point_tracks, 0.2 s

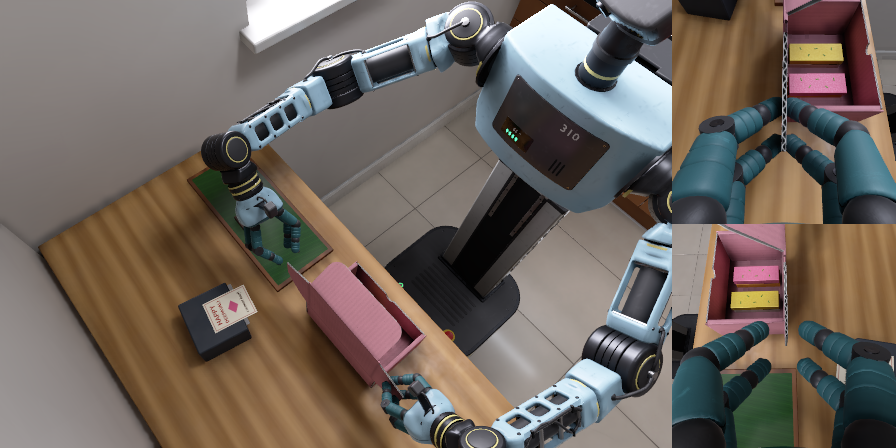R -106 51 950, 40 81 42, -77 55 -32, 23, tips 18 -19 131, 19 20 131, -19 20 131, -19 -20 131. L 107 304 880, -47 -14 87, 77 -56 32, 0, tips 19 6 130, 19 -6 131, -19 -6 131, -19 6 131. Base. Camera 1079, 4 -46 -89
0: (252.1, 198.0, 0.899)
1: (289.8, 243.0, 0.957)
2: (272.1, 255.4, 0.943)
3: (0.018, -0.019, 0.131)
4: (0.019, 0.020, 0.131)
5: (-0.019, 0.020, 0.131)
6: (-0.019, -0.020, 0.131)
10: (437.1, 423.4, 0.775)
11: (397.9, 386.9, 0.883)
12: (389.9, 394.3, 0.876)
13: (0.019, 0.006, 0.130)
14: (0.019, -0.006, 0.131)
15: (-0.019, -0.006, 0.131)
16: (-0.019, 0.006, 0.131)
base: (0.000, 0.000, 0.000)

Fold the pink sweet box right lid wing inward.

0: (255.8, 204.7, 0.905)
1: (293.4, 248.8, 0.963)
2: (276.0, 261.3, 0.949)
4: (0.019, 0.019, 0.131)
10: (437.3, 423.5, 0.774)
11: (398.0, 386.9, 0.882)
12: (390.0, 394.2, 0.876)
13: (0.019, -0.013, 0.120)
14: (0.019, 0.027, 0.106)
15: (-0.019, 0.028, 0.104)
16: (-0.019, -0.029, 0.104)
